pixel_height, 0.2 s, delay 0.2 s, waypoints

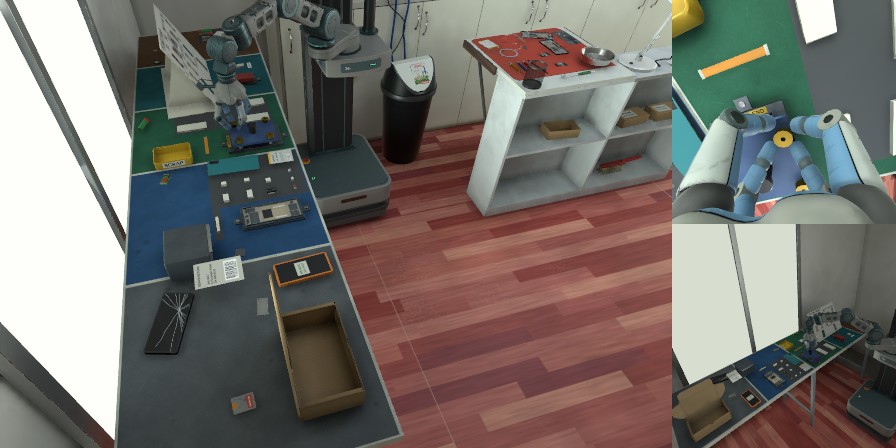R -353 882 1365, 0 100 0, 74 0 67, 34, tips 0 -28 158, 24 0 157, 0 25 157, -25 0 157. Base. Camera 933, 0 71 70, 100 0 0

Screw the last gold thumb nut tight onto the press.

R234121051500511500493t500501500i495500500m500495500r505500500 B500500500
